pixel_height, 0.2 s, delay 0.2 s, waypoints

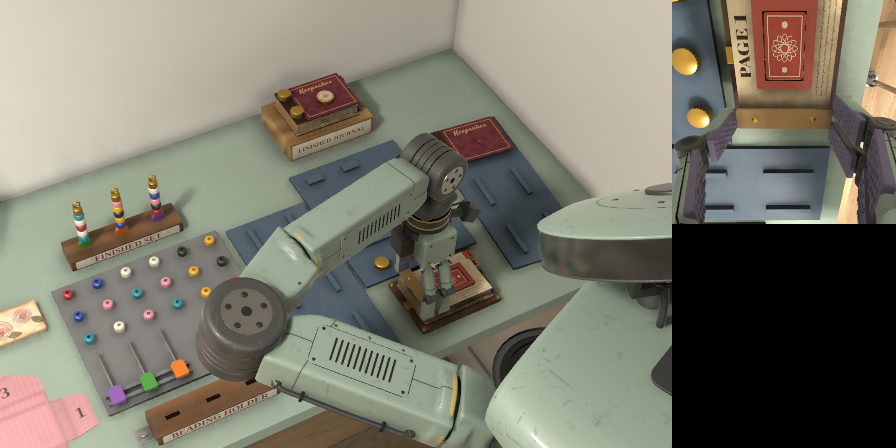R 144 1279 1038, 0 100 0, 47 0 -88, 81. Base. Camera 1328, 1 74 67, 100 -2 0

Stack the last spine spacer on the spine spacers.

R417288041500500500495 B500500500
